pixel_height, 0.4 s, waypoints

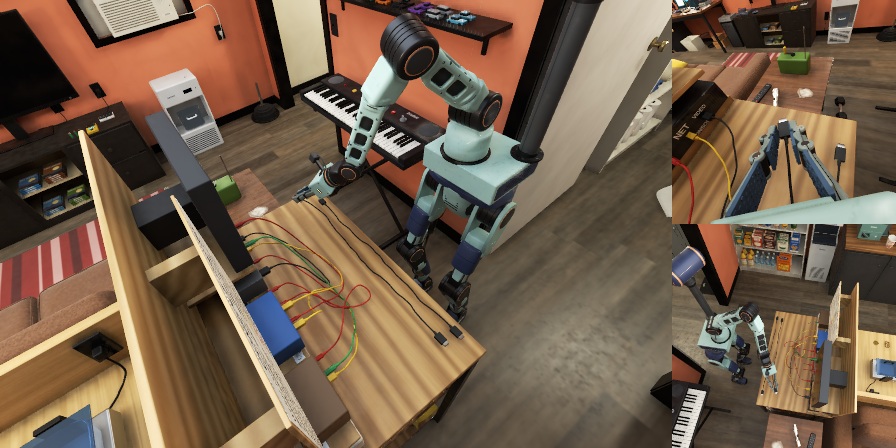R -211 768 829, -69 65 32, 42 0 91, 19. Base. Camera 889, -8 74 66, 99 11 0

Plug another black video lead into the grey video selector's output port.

R288195175500444500481
